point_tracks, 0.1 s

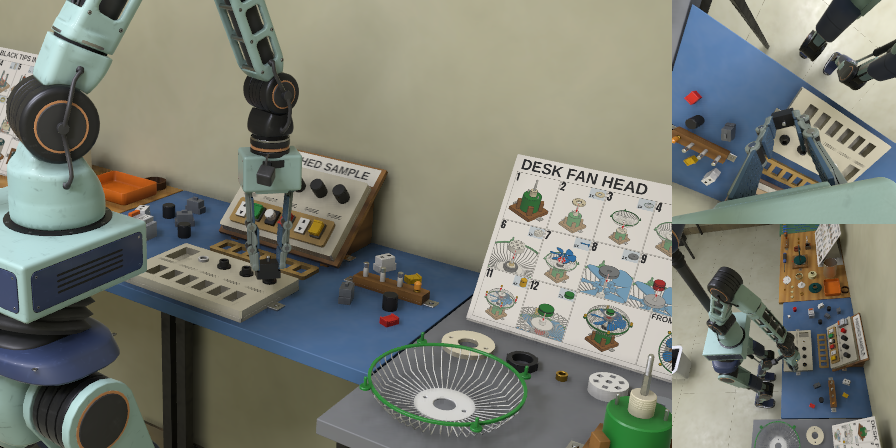R -114 53 1549, -4 94 35, -97 5 -25, 31. Base. Camera 704, 5 -93 -35
0: (268.3, 186.5, 1.507)
1: (281.9, 253.6, 1.555)
2: (252.1, 255.4, 1.542)
base: (0.000, 0.000, 0.000)

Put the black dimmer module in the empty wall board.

0: (241.4, 181.0, 1.527)
1: (245.4, 247.3, 1.574)
2: (234.7, 249.0, 1.564)
